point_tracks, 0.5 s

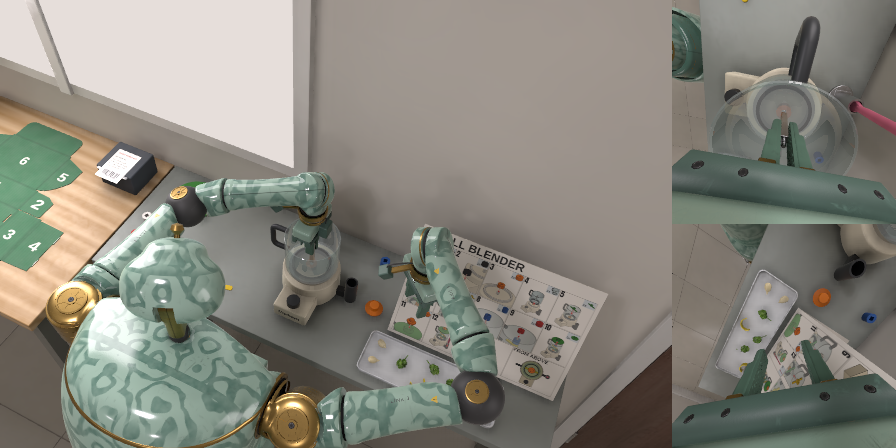R 177 174 1301, -5 62 78, -34 -75 57, 48. L -59 56 1432, -5 62 78, 45 -69 57, 10. Base. Camera 1318, 5 -62 -78
0: (423.9, 271.3, 1.207)
1: (421.2, 314.1, 1.282)
2: (408.5, 288.9, 1.320)
10: (311.6, 214.9, 1.338)
11: (313.5, 241.8, 1.440)
12: (307.8, 250.4, 1.423)
base: (0.000, 0.000, 0.000)

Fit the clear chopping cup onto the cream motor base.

0: (424.0, 271.3, 1.207)
1: (421.3, 314.1, 1.282)
2: (408.6, 289.0, 1.320)
10: (311.8, 214.9, 1.339)
11: (315.4, 239.1, 1.447)
12: (306.2, 253.1, 1.419)
